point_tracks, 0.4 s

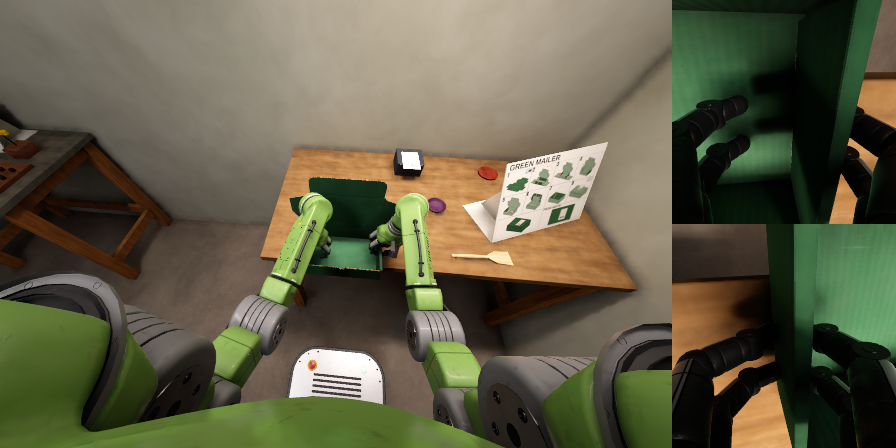R 155 91 817, -20 53 82, -97 -19 -11, 4, tips 18 -9 143, 18 11 143, -18 11 143, -18 -9 143. L -85 96 829, -11 54 83, -99 -15 -4, 56, tips 19 36 147, 18 -36 147, -18 -37 147, -18 36 147. Base. Camera 760, 0 -57 -82
0: (391.5, 231.7, 0.719)
1: (381.1, 248.8, 0.819)
2: (374.8, 247.6, 0.816)
3: (0.018, -0.009, 0.143)
4: (0.018, 0.011, 0.143)
5: (-0.018, 0.011, 0.143)
6: (-0.018, -0.009, 0.143)
10: (312.9, 232.5, 0.730)
11: (301.5, 247.7, 0.828)
12: (322.1, 250.6, 0.831)
13: (0.019, 0.036, 0.147)
14: (0.018, -0.036, 0.147)
15: (-0.018, -0.037, 0.147)
16: (-0.018, 0.036, 0.147)
base: (0.000, 0.000, 0.000)

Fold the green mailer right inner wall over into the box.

0: (385.2, 226.7, 0.730)
1: (379.6, 244.8, 0.829)
2: (374.2, 244.2, 0.829)
3: (0.018, -0.003, 0.141)
4: (0.018, 0.002, 0.140)
5: (-0.018, 0.002, 0.140)
6: (-0.018, 0.003, 0.138)
10: (308.5, 223.8, 0.702)
11: (298.1, 241.3, 0.801)
12: (321.2, 244.1, 0.800)
13: (0.019, 0.036, 0.146)
14: (0.018, -0.041, 0.147)
16: (-0.018, 0.036, 0.146)
